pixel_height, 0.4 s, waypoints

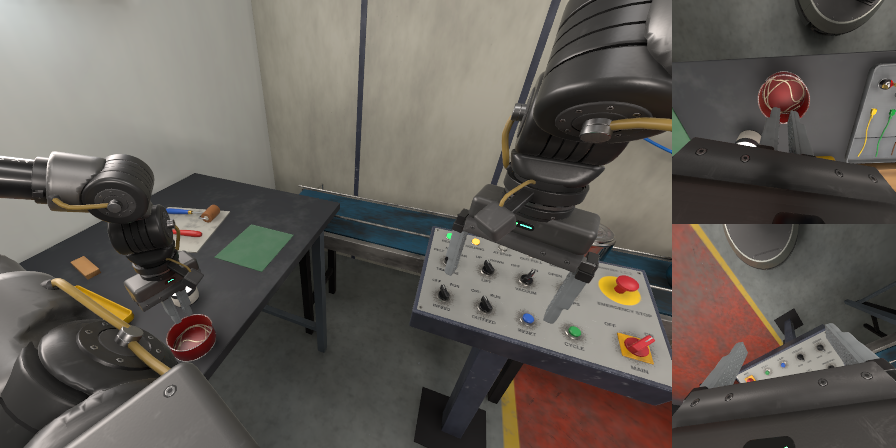R 208 275 262, 0 100 0, -76 0 65, 110. L -314 481 384, 0 100 0, -62 0 -78, 13. Base. Camera 582, 0 56 83, 100 0 0

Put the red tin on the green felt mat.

R497285307 L183316086500500500560 B500500500
